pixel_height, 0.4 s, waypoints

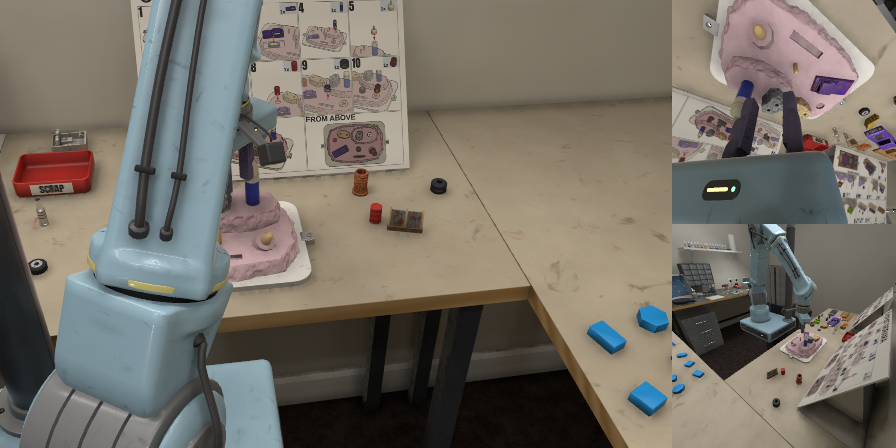R -116 507 735, 0 100 -1, -57 -1 -82, 30. Camera 631, 3 61 79, 100 -4 0

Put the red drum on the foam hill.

R297180118501552500500
